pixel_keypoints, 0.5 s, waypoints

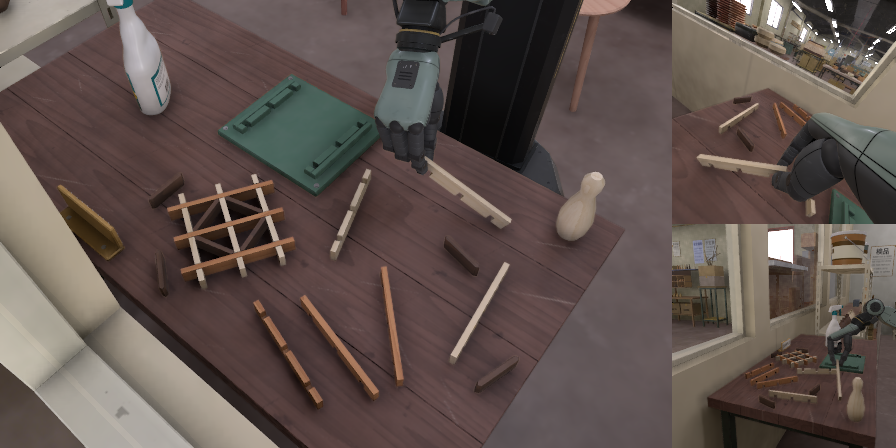R 135 -99 918, 20 70 68, -47 68 -56, 0, tips 20 44 149, 22 67 150, 8 53 78, -14 51 69. Base. Camera 777, -2 -59 -80

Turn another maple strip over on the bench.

R597290440589382458588396456t500503499i500497499m500500502r500499502 B500500500
